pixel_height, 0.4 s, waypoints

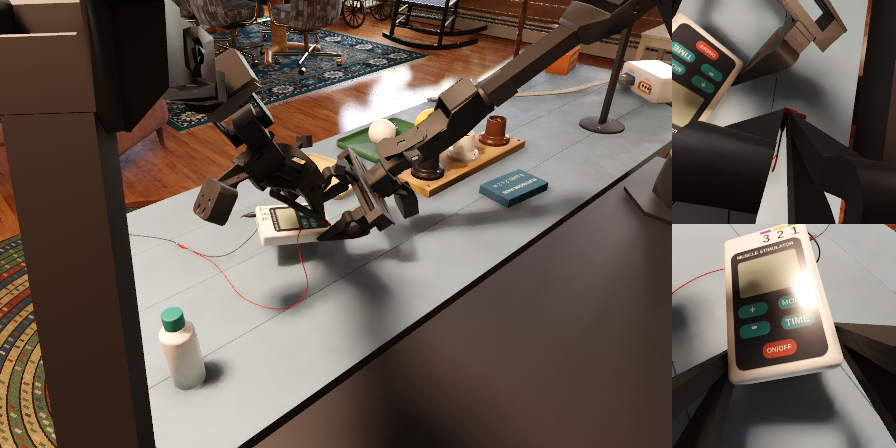R -40 438 677, -79 61 -8, -30 -28 91, 65. L -39 372 589, 44 88 15, 58 -15 -80, 4. Camera 492, -2 55 84, 100 3 0

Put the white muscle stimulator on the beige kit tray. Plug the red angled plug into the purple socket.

R316217066515533509494 L272184150506465507496
